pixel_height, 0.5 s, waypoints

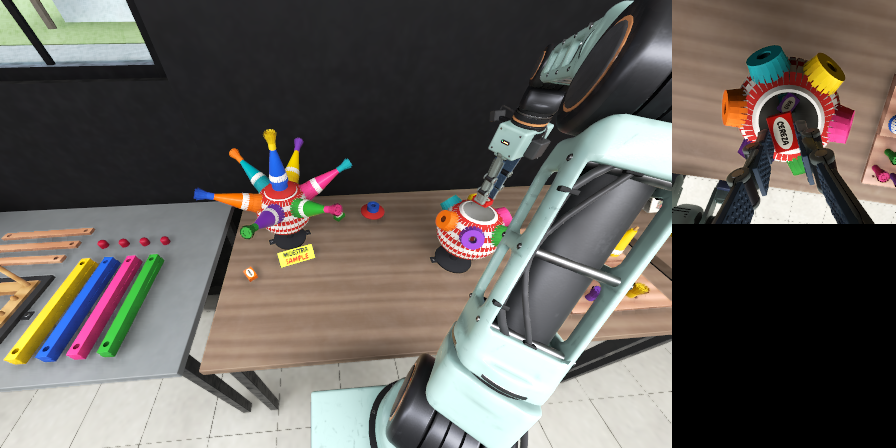R 387 399 501, -1 100 1, 88 1 48, 26. Base. Camera 661, 0 71 70, 100 0 0

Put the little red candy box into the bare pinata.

R478210200500500499498 B500500500
